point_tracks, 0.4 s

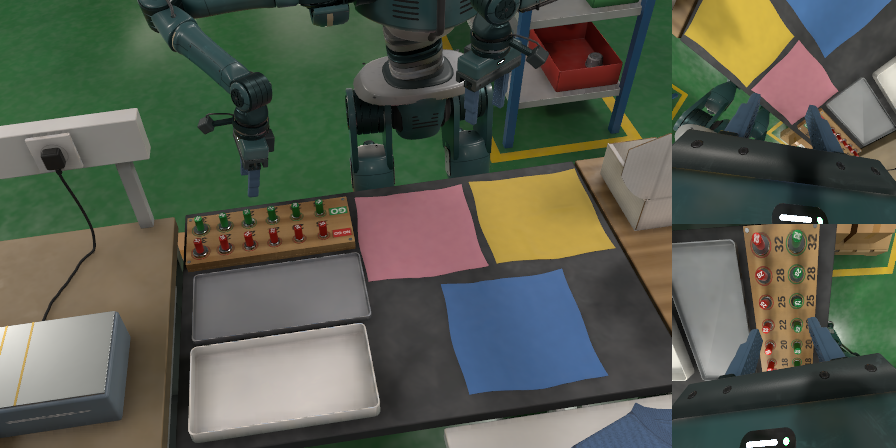R -176 -89 1402, -10 73 68, -30 -67 68, 60. L 265 -206 1227, 8 70 71, -78 49 -39, 60. Base. Camera 1097, -7 -69 -72
0: (249.5, 130.7, 1.321)
1: (252.7, 191.7, 1.375)
2: (244.3, 167.0, 1.429)
10: (489.5, 48.2, 1.142)
11: (468.4, 116.9, 1.212)
12: (499.2, 97.8, 1.243)
base: (0.000, 0.000, 0.000)

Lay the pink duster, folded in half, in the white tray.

0: (277.4, 136.7, 1.323)
1: (281.5, 196.8, 1.379)
2: (273.8, 171.3, 1.434)
10: (484.0, 73.2, 1.188)
11: (468.4, 140.1, 1.253)
12: (489.4, 117.0, 1.294)
